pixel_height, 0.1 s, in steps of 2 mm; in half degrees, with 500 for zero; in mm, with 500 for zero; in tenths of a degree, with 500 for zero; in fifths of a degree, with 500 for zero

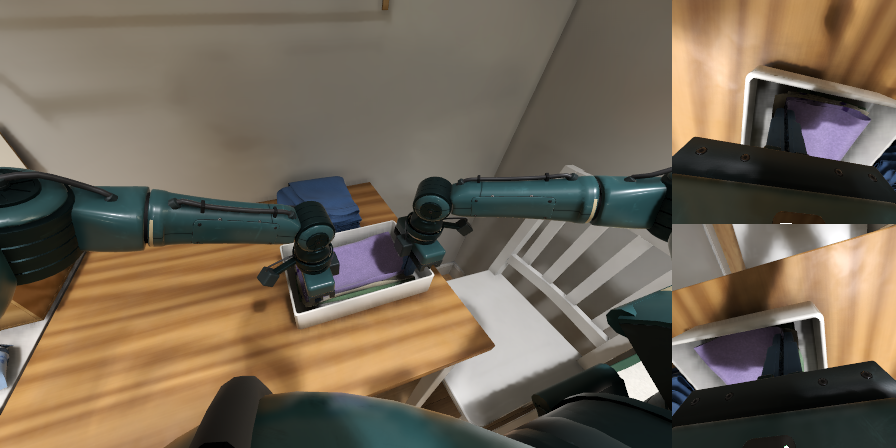R 166 475 375, -1 100 6, 31 6 -95, 2. L -42 476 307, -2 100 7, -31 -7 95, 2. Base. Head -18 42. Camera 1297, 0 67 74, 100 0 0

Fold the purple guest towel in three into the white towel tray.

R407268411499500500515 L315294411500500500510 B500500500
